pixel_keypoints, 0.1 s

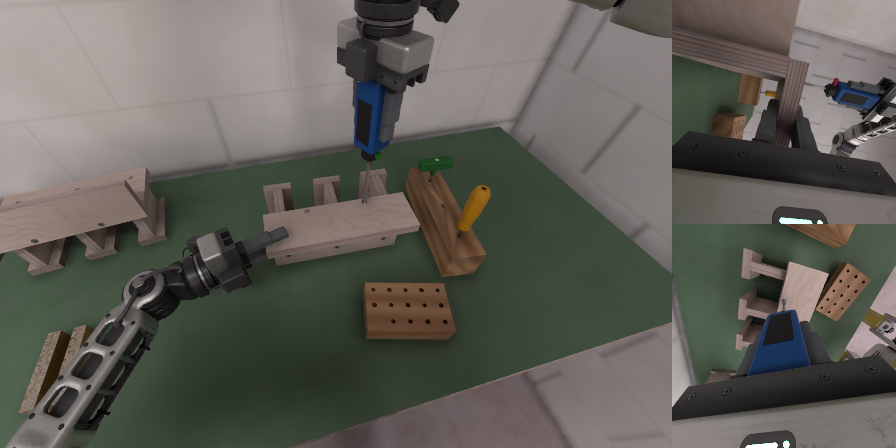R 55 -146 419, 0 64 77, 65 58 -48, 42. L -95 26 497, 86 -39 32, 0 -64 -77, 18. Base. Head 0 50. Camera 535, 0 -65 -76

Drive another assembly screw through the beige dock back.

R544241557524360537547382549 L377566504444516517445526490 B500500500 E501500
